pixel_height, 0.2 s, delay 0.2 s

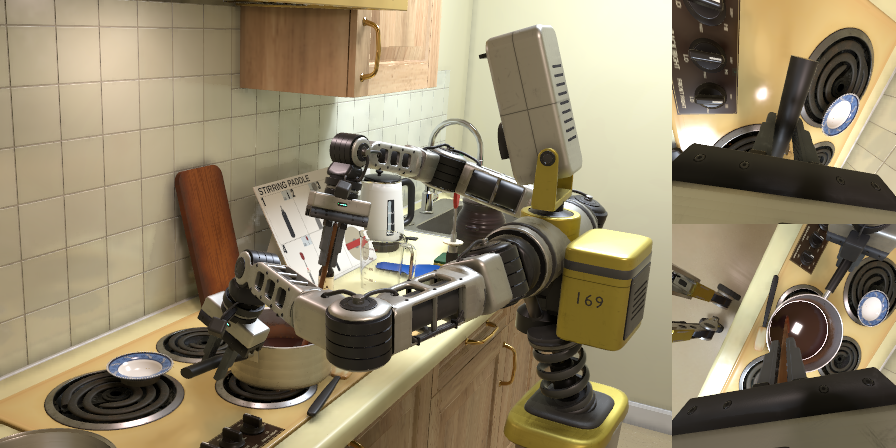R 2 432 1408, -16 96 -22, -96 -21 -19, 9. L -186 581 1246, -37 91 19, -77 -41 49, 23. Base. Camera 673, 1 25 97, 100 -4 0

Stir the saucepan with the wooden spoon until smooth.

R327259241500500500491 L213366092500499500494 B500500500
